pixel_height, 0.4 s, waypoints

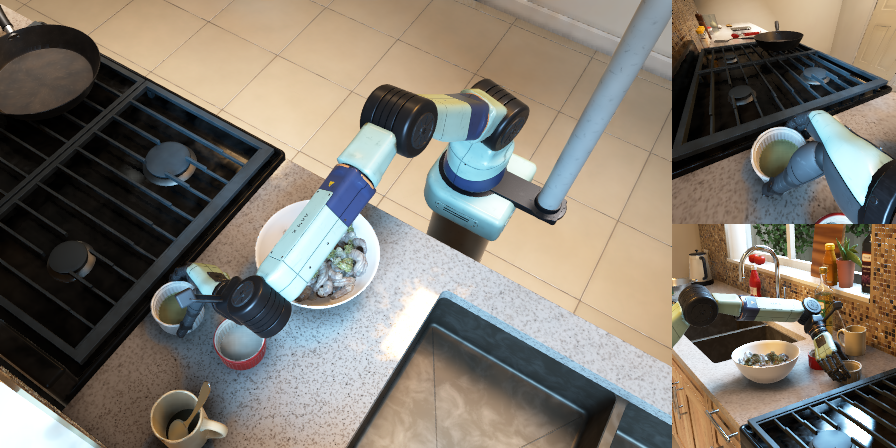R -261 1010 460, -58 80 -16, -26 0 96, 83, tips 16 -4 125, 21 94 125, 3 93 126, -13 89 121, -26 85 110. Camera 1045, 2 85 53, 100 -2 0

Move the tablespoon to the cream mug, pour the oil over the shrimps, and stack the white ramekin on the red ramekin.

R179296060500490500485t500534502i499475499m500486499r500496500l499504499
